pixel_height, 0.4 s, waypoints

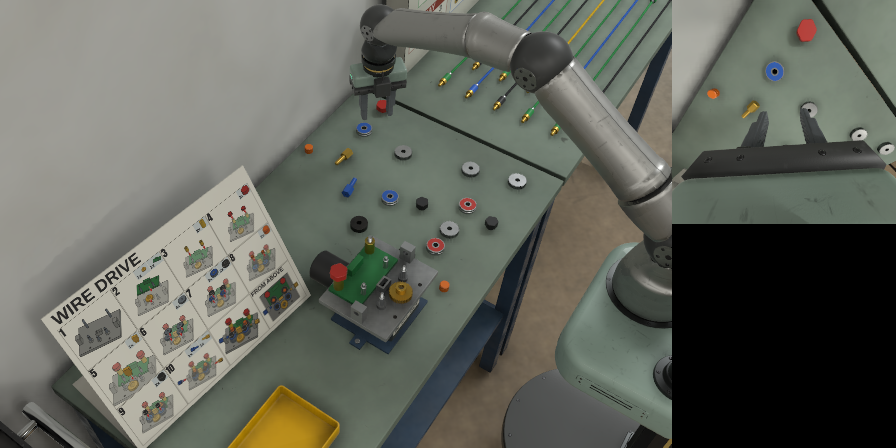R 76 1140 1238, 0 100 0, 98 0 22, 45. Base. Camera 1249, -1 78 63, 100 1 0

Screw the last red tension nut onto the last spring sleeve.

R382094053500448500500 B500500500
